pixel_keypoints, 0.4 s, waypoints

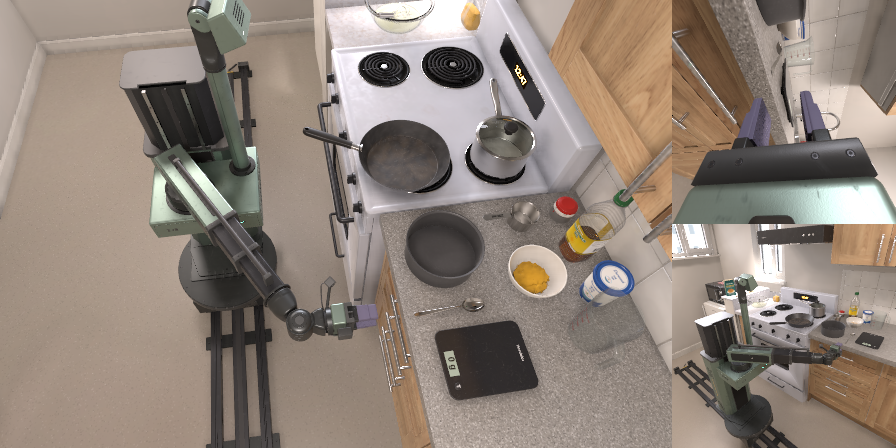R 91 234 1148, 99 -11 10, 2 -52 -85, 39. Camera 1423, 0 -52 -85

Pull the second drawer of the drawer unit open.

R489663577531660573532649577
